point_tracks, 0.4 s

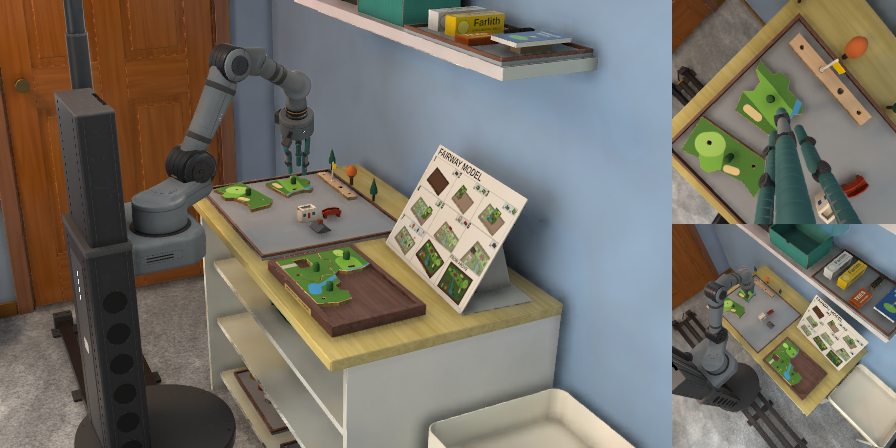R -116 -172 2642, -1 73 69, 90 -28 32, 34. Base. Camera 975, 0 -92 -39
0: (296.0, 134.5, 2.559)
1: (288.4, 168.4, 2.633)
2: (304.8, 163.8, 2.650)
base: (0.000, 0.000, 0.000)

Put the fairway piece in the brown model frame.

0: (292.9, 135.3, 2.608)
1: (285.4, 167.9, 2.685)
2: (300.1, 161.4, 2.707)
